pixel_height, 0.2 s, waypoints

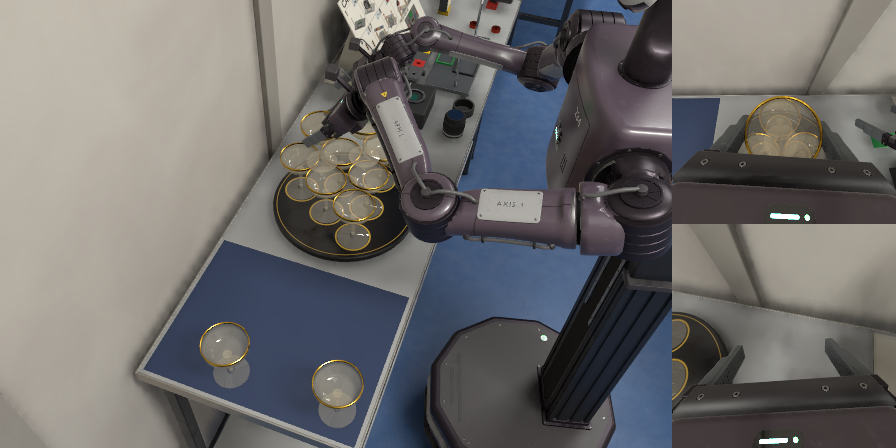R 12 1082 1338, -69 72 3, 4 0 100, 110. L -30 948 1073, -60 74 30, 45 0 89, 90. Camera 1178, 0 76 64, 100 -1 0

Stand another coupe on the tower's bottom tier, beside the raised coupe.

R337098096 L319127229500500500513
